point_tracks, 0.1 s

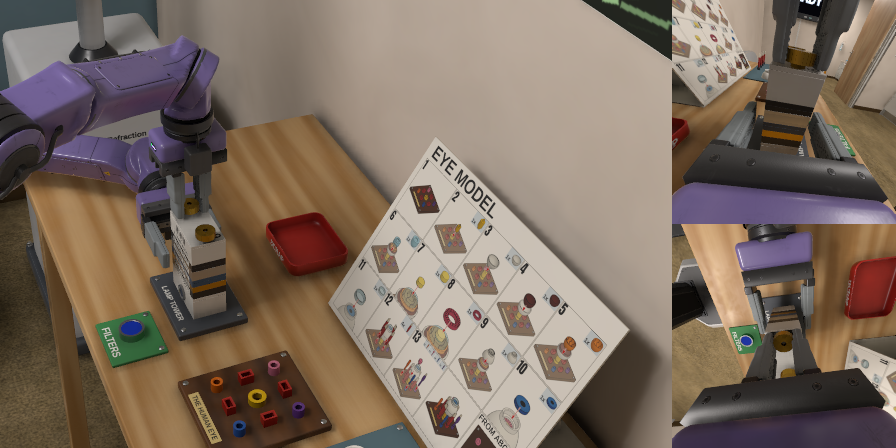R -206 -29 1407, -6 80 60, 87 -25 42, 26. L -210 37 1454, 43 62 -66, -90 22 -38, 74. Camera 998, 6 -80 -60
0: (186.5, 130.2, 1.335)
1: (173.4, 206.7, 1.398)
2: (203.7, 198.9, 1.417)
10: (165.2, 198.6, 1.533)
11: (160.0, 255.8, 1.436)
12: (221.5, 241.1, 1.472)

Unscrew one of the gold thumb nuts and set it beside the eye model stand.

0: (185.3, 130.2, 1.335)
1: (181.3, 209.1, 1.394)
2: (193.8, 196.6, 1.420)
10: (165.0, 198.5, 1.533)
11: (159.7, 255.7, 1.436)
12: (221.3, 241.0, 1.472)
